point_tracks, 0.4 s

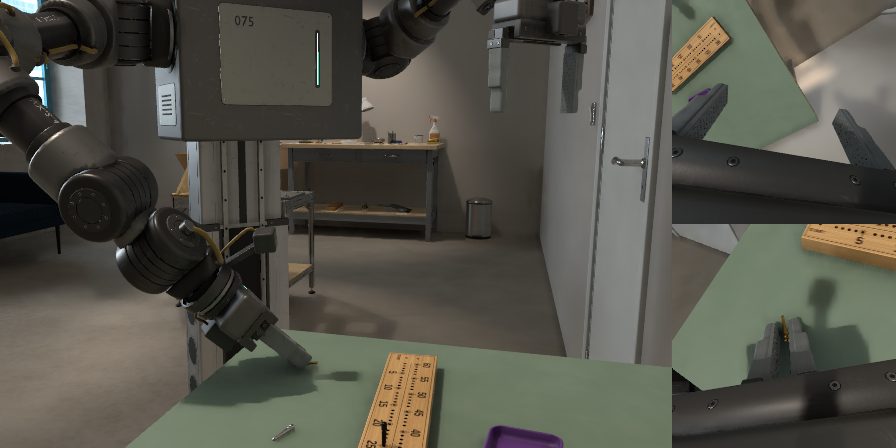R -48 159 745, 68 62 39, 38 16 -91, 11. L 247 -150 757, 0 99 16, 87 -8 48, 110. Camera 296, 0 -99 -17
0: (221.8, 296.6, 0.699)
1: (291.7, 349.2, 0.759)
2: (299.9, 358.3, 0.731)
10: (539.9, 0.5, 0.737)
11: (570.8, 102.8, 0.788)
12: (495.2, 101.2, 0.726)

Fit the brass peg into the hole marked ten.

0: (221.4, 294.3, 0.698)
1: (292.8, 348.7, 0.754)
2: (298.1, 354.5, 0.735)
10: (539.8, 0.5, 0.737)
11: (570.7, 102.8, 0.788)
12: (495.1, 101.3, 0.726)
